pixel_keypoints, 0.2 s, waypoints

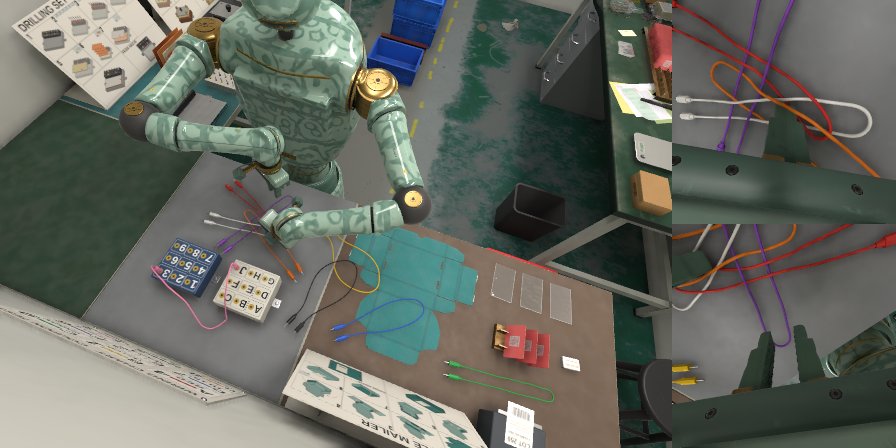R -186 -103 939, -6 45 89, -65 -69 31, 22. L -200 24 937, -45 9 89, 67 70 27, 0. Base. Camera 875, 6 -45 -89

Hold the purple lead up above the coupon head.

R432418511440459511434449508 L445505501436513501431507501 B500500500
